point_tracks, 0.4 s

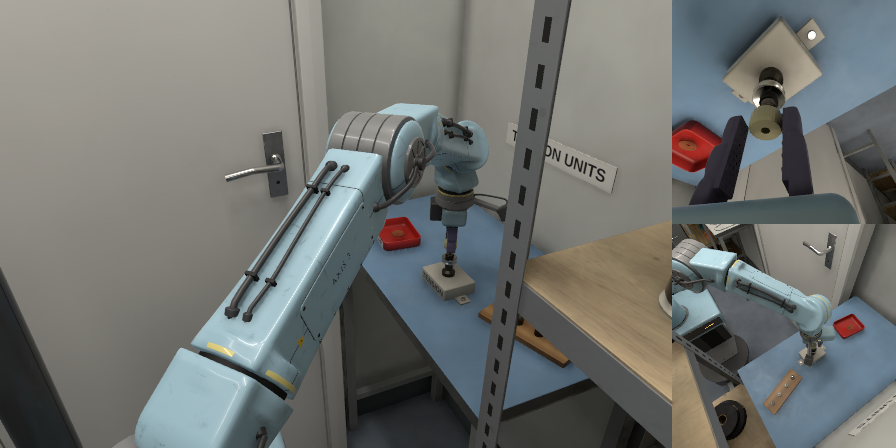R 220 40 942, 4 87 48, -15 48 -86, 31. Camera 609, -5 -87 -49
0: (454.7, 186.7, 0.884)
1: (449.4, 237.1, 0.963)
2: (450.8, 250.9, 0.920)

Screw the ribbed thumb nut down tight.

0: (455.8, 186.7, 0.886)
1: (450.3, 241.0, 0.953)
2: (452.0, 246.5, 0.935)
